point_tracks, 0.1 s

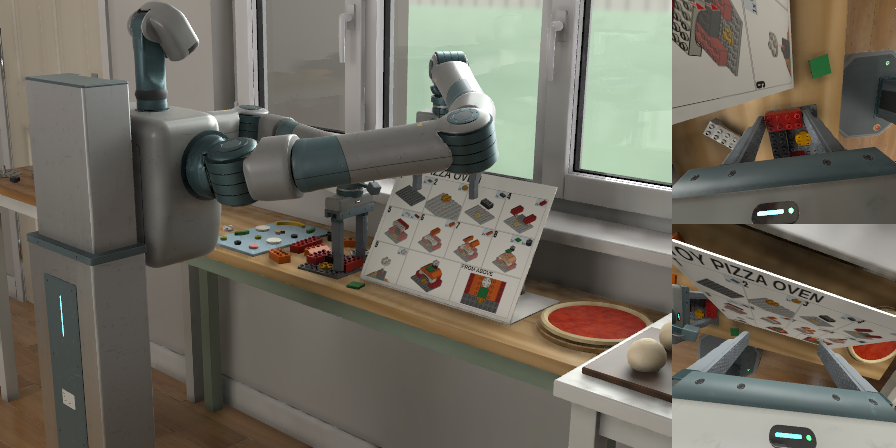R 236 -76 1980, 0 96 27, 81 16 -57, 128. L 33 90 2189, 0 97 26, -66 20 -73, 71. Base. Camera 692, 0 -96 -26
0: (445.6, 133.0, 1.948)
1: (414.6, 183.3, 2.022)
2: (474.2, 192.5, 1.938)
10: (348.8, 211.9, 2.158)
11: (336.4, 264.7, 2.156)
12: (360.7, 256.1, 2.222)
base: (0.000, 0.000, 0.000)

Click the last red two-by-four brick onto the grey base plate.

0: (445.6, 133.1, 1.948)
1: (414.6, 183.3, 2.022)
2: (474.3, 192.5, 1.938)
10: (348.9, 199.6, 2.151)
11: (336.4, 252.6, 2.149)
12: (360.8, 244.3, 2.215)
